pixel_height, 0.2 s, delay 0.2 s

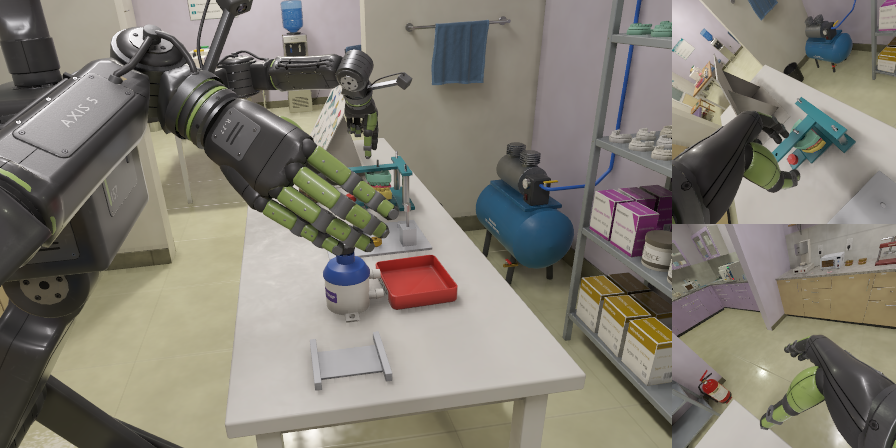R 7 168 444, 70 65 28, 36 0 -93, 96, tips 15 -12 123, 21 106 124, 4 106 125, -13 107 122, -28 104 102. L 60 332 1174, 0 100 0, -15 0 -99, 52, tips 15 -15 124, 24 -82 126, 6 -80 125, -10 -40 66, -21 -39 59. Base. Camera 497, -2 41 91, 100 6 0

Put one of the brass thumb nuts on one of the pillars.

R354193328500500500500t500500500i500500500r500500500 L350165145500533500485t500493499i500510500m500507500r500500500l500500500 B500500500
